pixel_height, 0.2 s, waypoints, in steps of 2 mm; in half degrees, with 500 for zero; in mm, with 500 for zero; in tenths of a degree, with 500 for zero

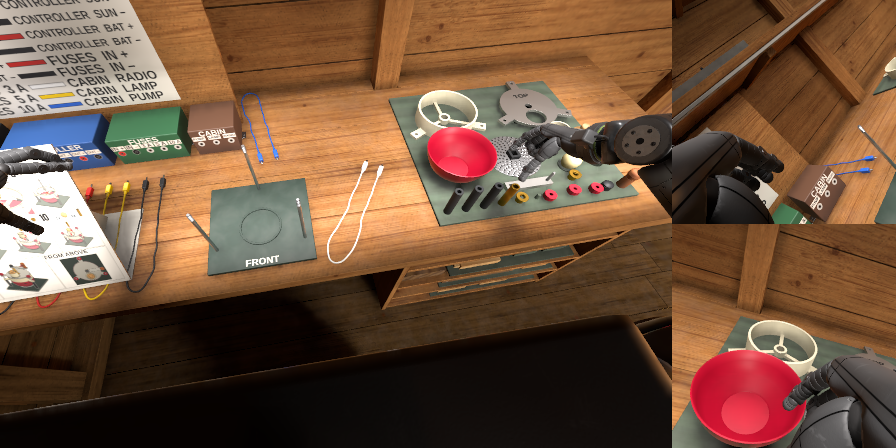R 370 447 407, -40 91 3, 8 0 100, 48, tips 13 -3 104, 13 77 106, 5 37 63, -8 34 56, -18 33 50. L -411 343 243, 16 91 39, -33 42 -84, 81, tips 13 10 103, 18 -89 104, 3 -90 105, -11 -90 102, -24 -88 86. Base. Camera 1444, 0 87 50, 100 0 0

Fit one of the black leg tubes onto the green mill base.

R508172478500498499489t500507500i500489500m500500501r500500500l500500500 L048196551
